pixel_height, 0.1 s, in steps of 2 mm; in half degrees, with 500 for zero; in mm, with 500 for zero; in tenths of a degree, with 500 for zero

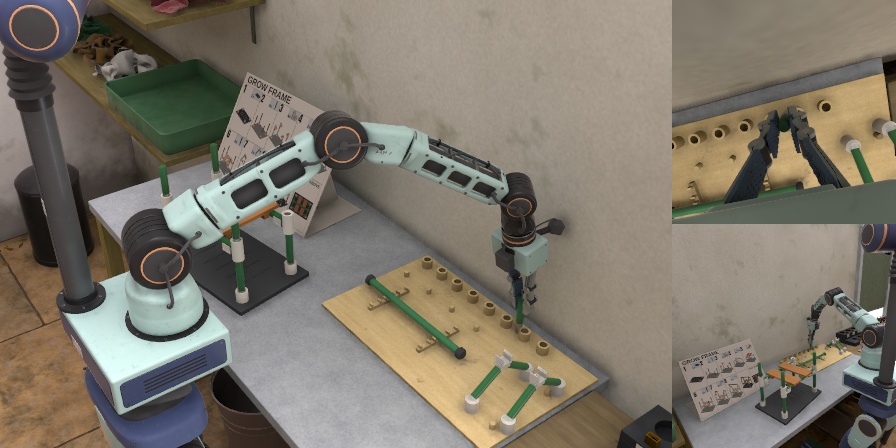R 369 1071 1306, 18 98 12, 58 -1 -82, 15. Base. Camera 2012, -1 56 83, 100 1 0

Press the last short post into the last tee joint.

R522300471500500500485 B500500500
